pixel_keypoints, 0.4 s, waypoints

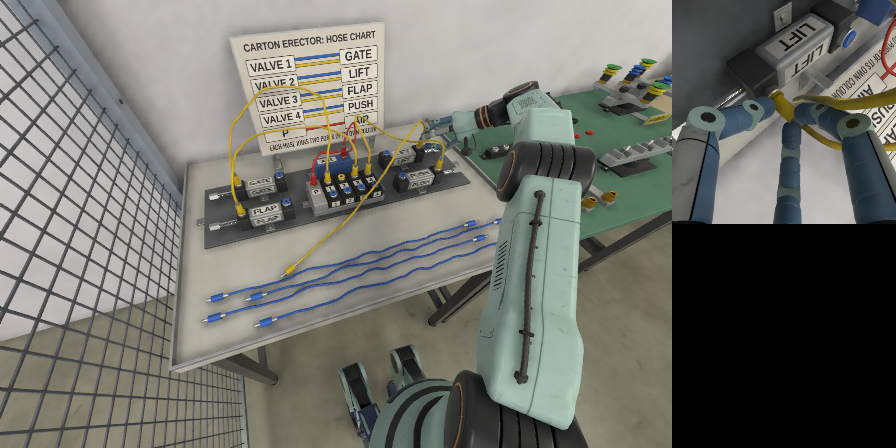R 293 -272 790, -71 14 69, -56 -70 -44, 18, tips 0 -17 147, 10 13 147, -9 14 146. Base. Head -17 53. Camera 553, 0 -60 -80

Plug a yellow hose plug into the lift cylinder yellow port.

R628345495589374491587366501t500500500i489489494m510486493 B500500500
